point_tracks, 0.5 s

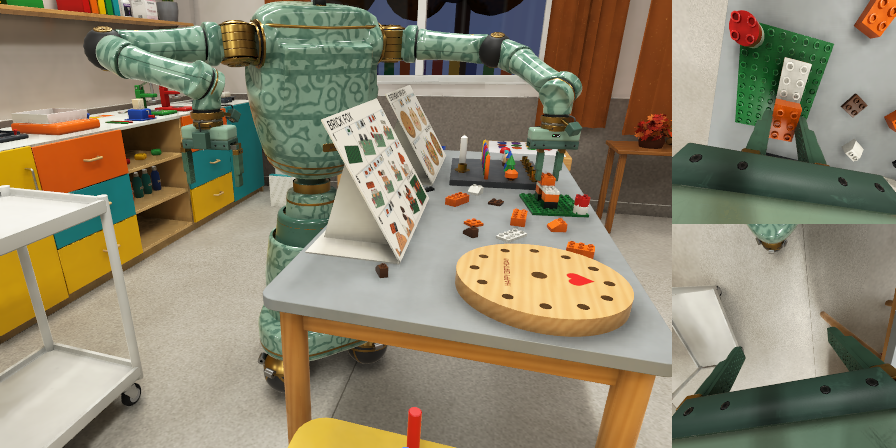R -275 -101 1016, 1 93 36, 96 8 -25, 110. L 542 -124 1153, 1 94 35, -98 -5 17, 30. Base. Camera 1110, -1 -94 -35
0: (207.5, 125.0, 0.973)
1: (188.4, 177.0, 1.032)
2: (239.9, 180.2, 0.999)
10: (553.4, 127.7, 1.110)
11: (535.5, 174.5, 1.157)
12: (556.3, 175.1, 1.149)
base: (0.000, 0.000, 0.000)

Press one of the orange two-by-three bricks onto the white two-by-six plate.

0: (207.9, 125.1, 0.972)
1: (188.7, 177.1, 1.032)
2: (240.2, 180.4, 0.999)
10: (553.4, 129.4, 1.112)
11: (541.7, 176.3, 1.157)
12: (550.0, 176.5, 1.153)
